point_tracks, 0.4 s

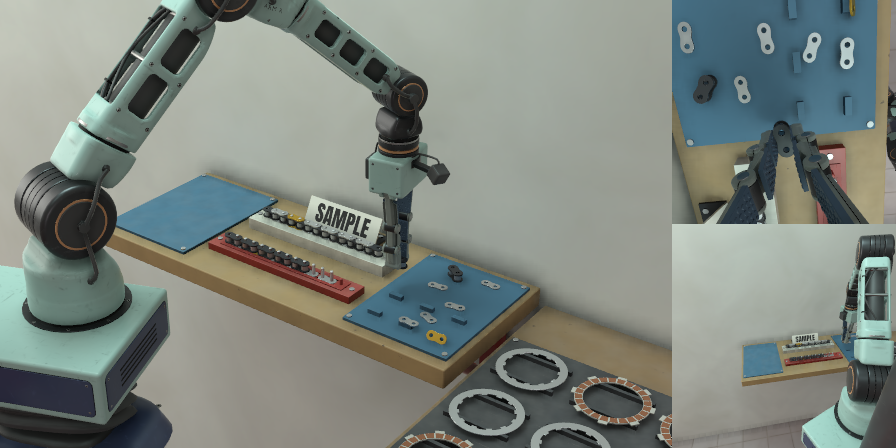R 100 46 1824, 1 89 46, -47 41 -78, 17. Base. Camera 1846, 0 -89 -47
0: (397.1, 184.9, 1.768)
1: (401.0, 246.6, 1.838)
2: (391.3, 256.4, 1.809)
base: (0.000, 0.000, 0.000)

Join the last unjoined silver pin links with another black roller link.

0: (332.4, 179.5, 1.787)
1: (338.4, 241.7, 1.854)
2: (327.4, 249.2, 1.832)
